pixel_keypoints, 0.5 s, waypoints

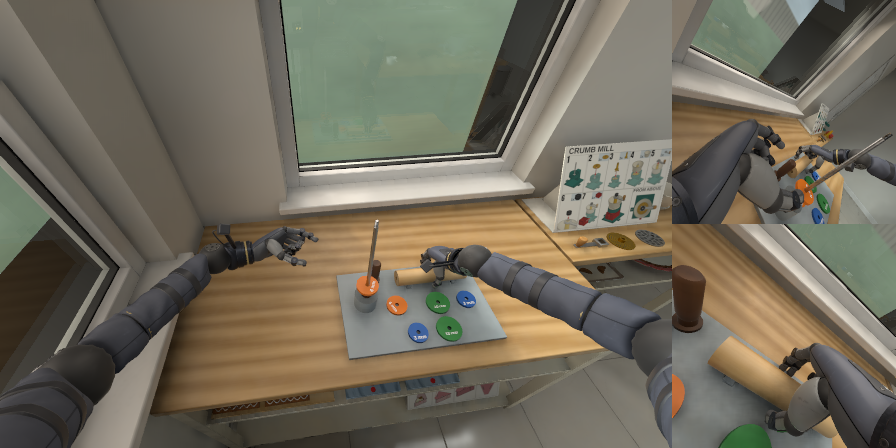R 284 151 828, 0 71 70, -13 -69 71, 58, tips 15 11 124, 24 83 125, 6 84 125, -10 40 66, -21 40 60. L -72 65 697, 94 33 -9, -30 67 -68, 43, tips 15 -7 124, 15 -86 125, 6 -44 74, -10 -40 66, -21 -39 60. Base. Camera 727, 0 -71 -70

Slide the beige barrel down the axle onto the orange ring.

R603534500596583514590564487t500508500i500491500m500490500r500500500l500500500 L428514499467549503474526496t500500500i500500500m500500499r500500500l500500500 B500500500
